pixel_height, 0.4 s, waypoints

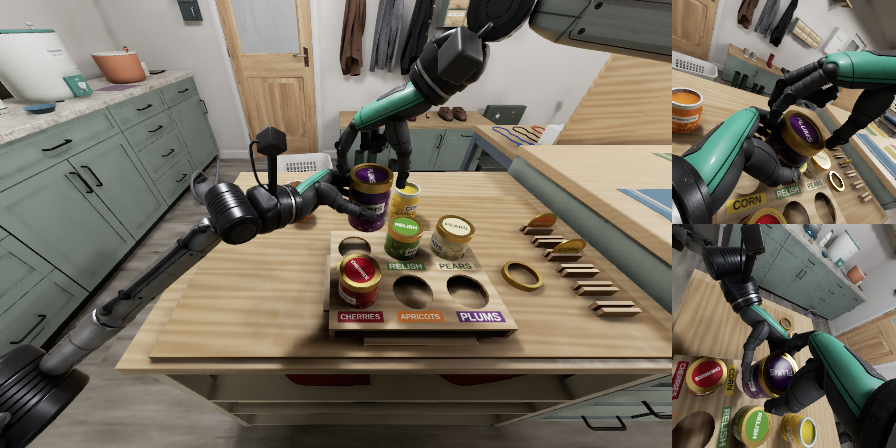R 58 184 330, 2 100 3, -89 0 45, 82, tips 15 -2 124, 24 95 125, 7 95 126, -10 40 66, -21 39 60. L 55 235 328, 93 37 1, 1 1 -100, 65, tips 14 -9 125, 20 -89 125, 4 -90 126, -13 -89 122, -28 -85 109. Base. Head 0 30. Camera 434, 0 66 75, 100 0 0

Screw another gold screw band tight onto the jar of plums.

R371175248498399499499t500500500i500501500m500501500r500500500l499500500 L365199200500500500485t503468495i500518499m500510499r501504500l500500500 B500500500
